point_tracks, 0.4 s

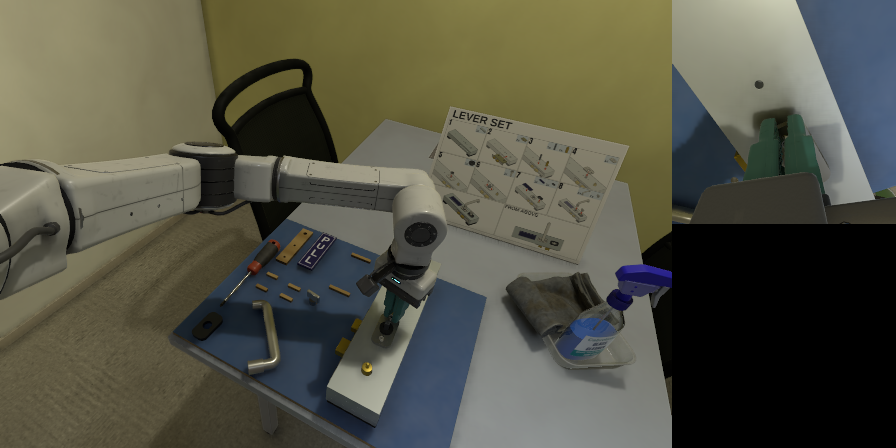R 109 163 691, -6 76 65, 74 47 -48, 8. Base. Camera 1415, 6 -76 -65
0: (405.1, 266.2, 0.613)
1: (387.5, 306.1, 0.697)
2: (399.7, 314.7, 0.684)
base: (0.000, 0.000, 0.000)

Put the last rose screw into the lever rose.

0: (404.8, 267.7, 0.614)
1: (384.1, 304.6, 0.703)
2: (402.8, 318.0, 0.682)
